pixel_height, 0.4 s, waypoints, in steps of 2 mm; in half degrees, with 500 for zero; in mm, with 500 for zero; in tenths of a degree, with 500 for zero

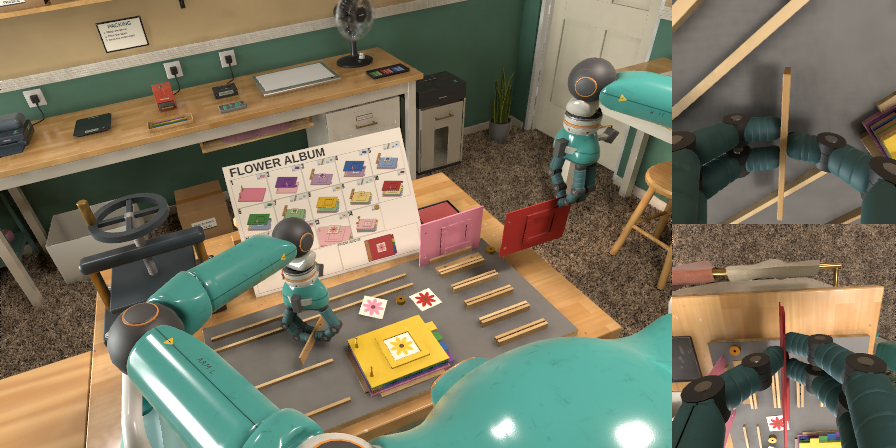R 397 554 793, 0 100 1, 34 1 -94, 0, tips 0 -7 145, 12 7 146, -12 6 146. L -114 731 629, 5 99 -12, 93 -9 -35, 0, tips 0 9 129, 12 -8 130, -12 -8 130. Base. Camera 1638, -6 59 81, 100 10 0

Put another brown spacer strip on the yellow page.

R564195542t500520489i500483491m500478488 L315341449500500500500t500497499i500503499m500502499 B500500500
